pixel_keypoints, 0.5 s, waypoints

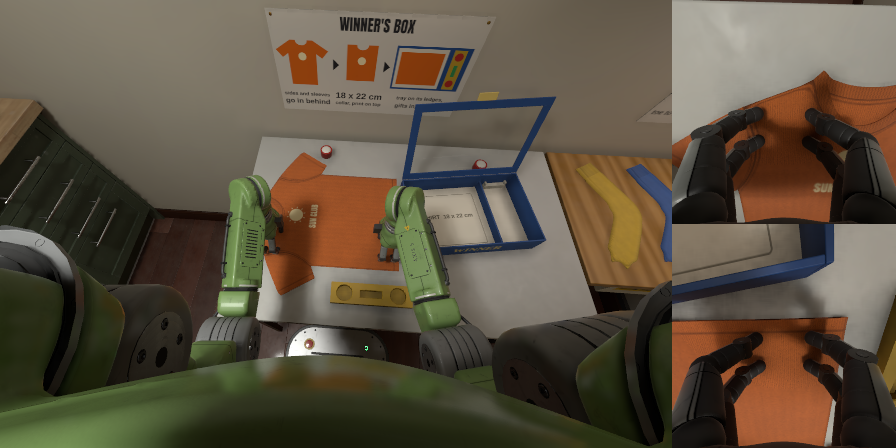R 152 67 829, 0 44 90, -7 90 -43, 46, tips 18 -31 147, 18 31 146, -18 31 146, -18 -31 146. L -193 45 840, 0 44 90, 8 -90 44, 45, tips 18 30 146, 18 -31 147, -18 -31 146, -18 30 146. Base. Camera 789, 0 -44 -90

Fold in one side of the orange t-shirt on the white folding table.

R556509505549521502549546507t500501500i500498501m500498501r500501501 L427495505440505507435538502t500501501i500500499m500500499r500501499 B500500500
